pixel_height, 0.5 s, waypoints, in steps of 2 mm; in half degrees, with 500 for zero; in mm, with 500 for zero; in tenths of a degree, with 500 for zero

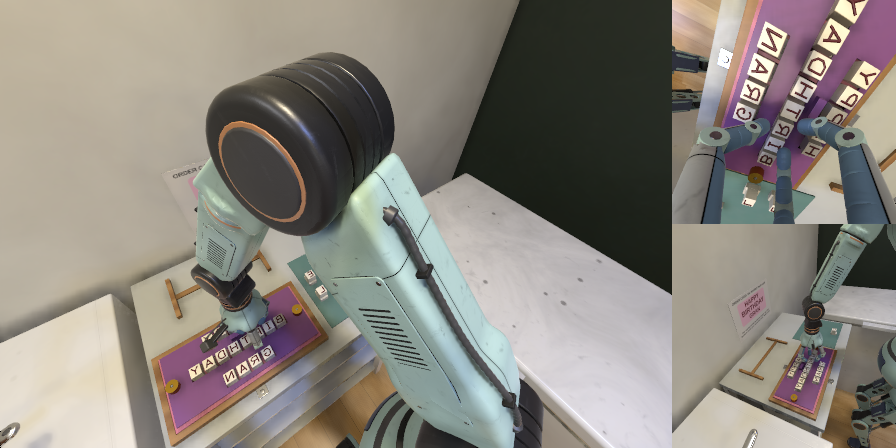R -195 649 266, -1 100 0, -51 -1 86, 36, tips 0 -27 147, 23 13 146, -22 13 147. Base. Camera 1544, 0 73 68, 100 0 0

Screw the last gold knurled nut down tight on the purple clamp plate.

R291305447501517499501t500500500i500500500m500500500
